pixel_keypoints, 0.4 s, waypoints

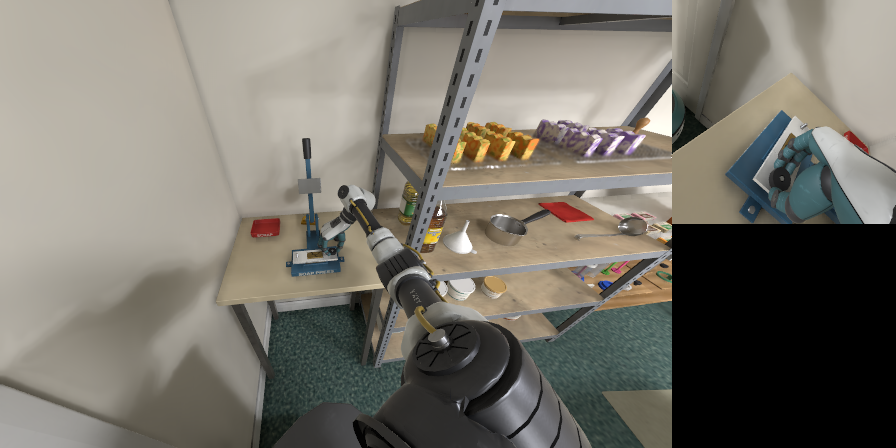R -13 98 837, -1 78 62, -96 16 -22, 21, tips 15 28 124, 24 64 125, 6 65 125, -10 43 56, -22 42 51. Base. Head -44 38. Camera 658, 1 -78 -62

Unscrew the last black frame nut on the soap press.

R496500502503536499488538503t499496500i500503500m500504500r500500500l500500501 B500500500
